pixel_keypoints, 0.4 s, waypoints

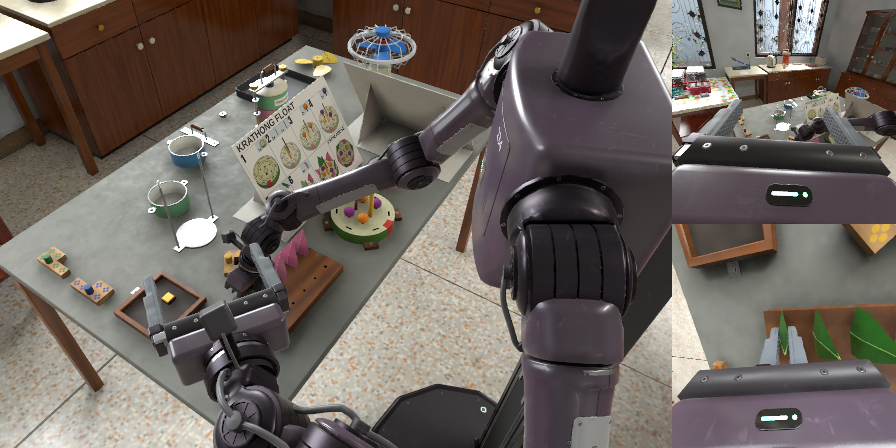R -220 187 1201, -30 77 57, 53 -36 77, 11. L -147 54 579, -41 -60 69, 91 -29 29, 110. Base. Camera 1041, 0 -70 -71

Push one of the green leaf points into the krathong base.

R417533458403591468410587460 L399693500424544500312599500 B500500500
